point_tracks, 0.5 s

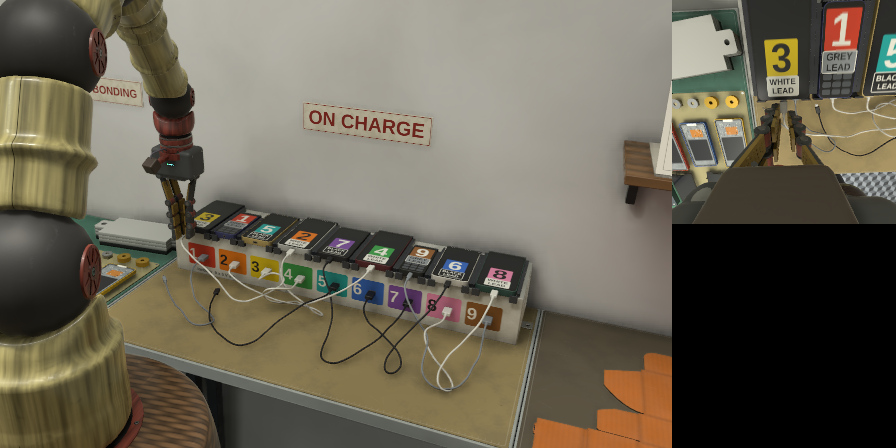R -315 9 1354, -1 90 43, 93 17 -33, 11. Base. Camera 682, 3 -92 -40
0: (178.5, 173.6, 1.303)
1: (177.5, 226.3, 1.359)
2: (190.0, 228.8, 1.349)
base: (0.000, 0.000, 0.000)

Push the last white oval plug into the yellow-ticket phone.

0: (179.3, 172.3, 1.306)
1: (180.7, 225.0, 1.362)
2: (188.9, 226.6, 1.356)
